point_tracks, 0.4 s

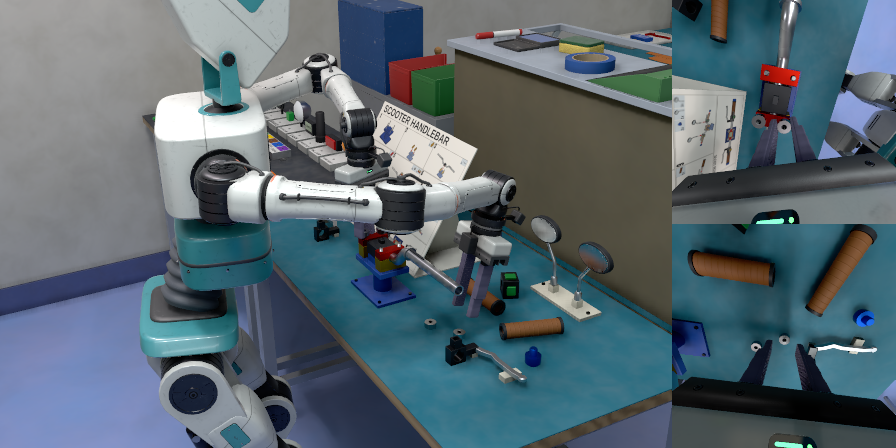R 270 170 1667, -18 93 31, 42 36 -83, 43. L 66 14 1858, 6 91 41, -71 32 -62, 23. Base. Camera 930, -5 -91 -41
0: (478.8, 251.4, 1.629)
1: (456.7, 298.0, 1.693)
2: (473.6, 311.5, 1.640)
10: (361.4, 181.0, 1.809)
11: (357.0, 232.3, 1.845)
12: (370.0, 226.2, 1.871)
base: (0.000, 0.000, 0.000)

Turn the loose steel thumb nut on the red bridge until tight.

0: (478.6, 251.3, 1.629)
1: (456.5, 297.9, 1.693)
2: (473.4, 311.4, 1.640)
10: (360.8, 181.2, 1.809)
11: (352.4, 232.2, 1.847)
12: (372.8, 226.7, 1.869)
